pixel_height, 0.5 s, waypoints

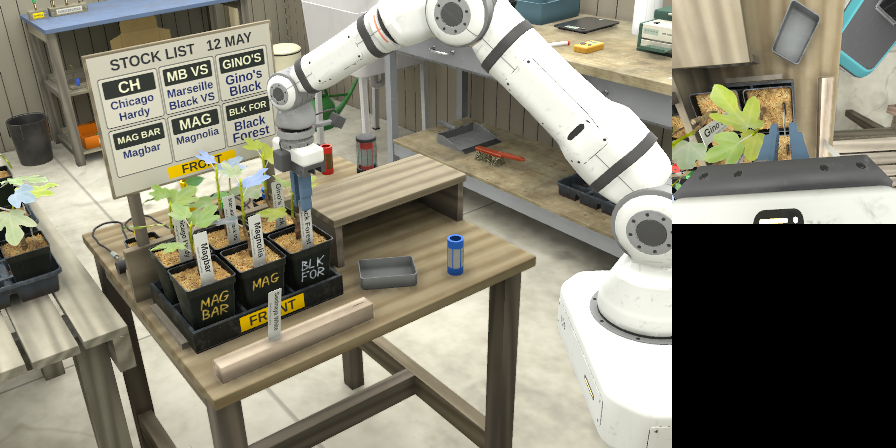R -104 605 1289, 0 100 0, 56 0 -83, 14. Base. Camera 822, -3 45 89, 100 7 0

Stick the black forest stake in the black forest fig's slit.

R312176283500500500500 B500500500
